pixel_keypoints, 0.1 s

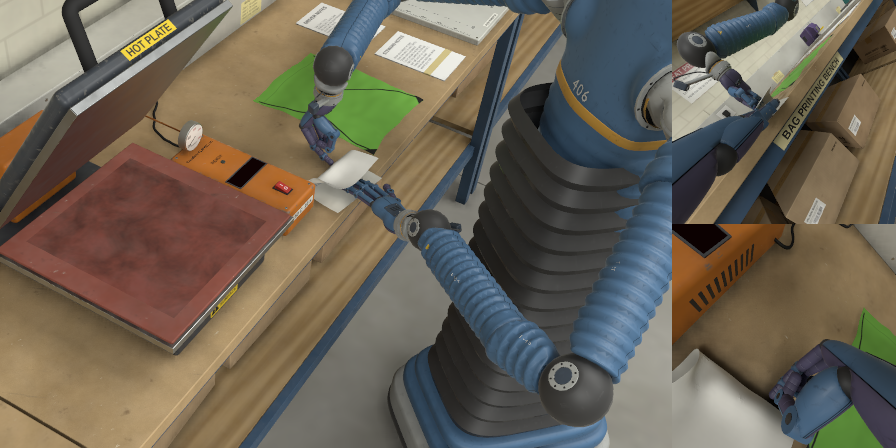R -14 -148 2050, 34 87 35, -71 -1 70, 0, tips 22 47 91, 16 42 142, 6 34 80, -9 32 71. L 92 20 1996, -30 45 84, 44 85 -29, 31, tips 62 -120 84, 27 -161 111, 4 -172 117, -19 -163 112. Camera 2157, 11 -73 -68

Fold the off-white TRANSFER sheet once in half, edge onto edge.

R478331500499403500493403500t500500500i499501500m500500500r500500500 L558475500544526501535501500i500500500m499504505r500500499
